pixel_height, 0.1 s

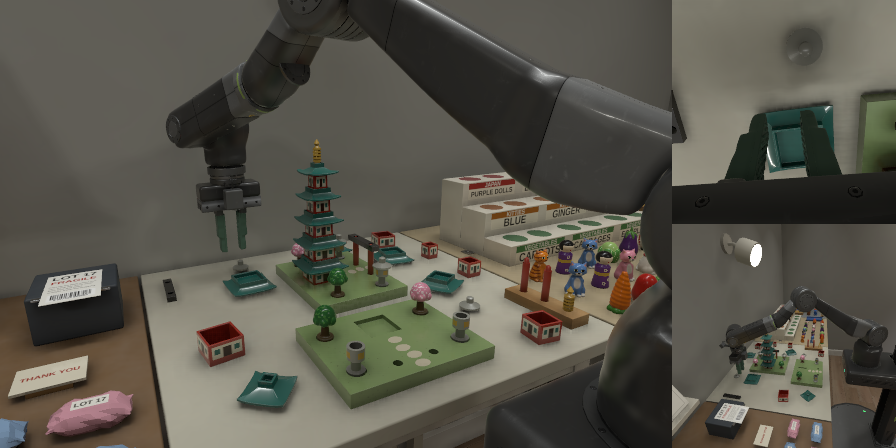R -205 257 804, 0 100 0, 89 0 46, 25. Base. Camera 333, 0 26 96, 100 2 0

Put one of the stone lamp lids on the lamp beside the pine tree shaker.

R235241066501500500500 B500500500
